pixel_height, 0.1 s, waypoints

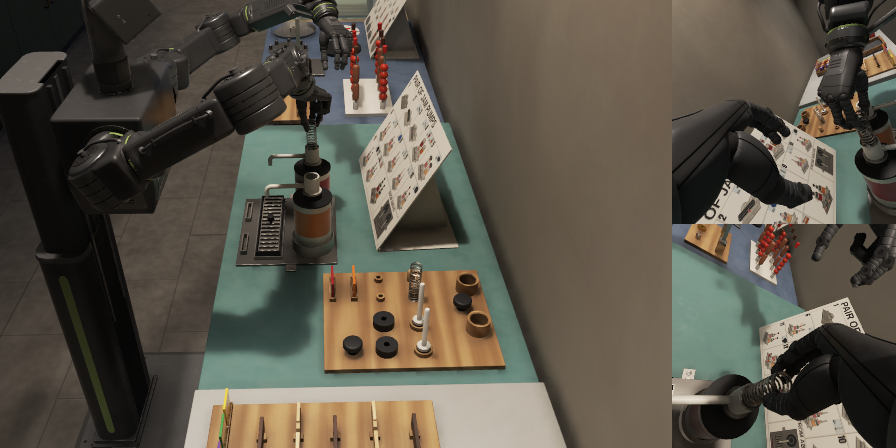R -62 703 1373, 2 100 0, 50 -1 87, 17, tips 12 21 105, 19 51 106, 5 52 105, -8 36 47, -18 35 43. L -13 622 1514, 0 92 -39, -51 34 79, 54, tips 13 -6 105, 20 -73 105, 6 -73 105, -8 -34 55, -18 -33 50. Base. Camera 957, 0 58 81, 100 1 0

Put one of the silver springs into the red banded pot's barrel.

R310133225500500501485t502516496i498489496m500494498r500500499l500500500 L331064335500500500501t500501500i500500500m500500500r500500500l500500500 B500500500
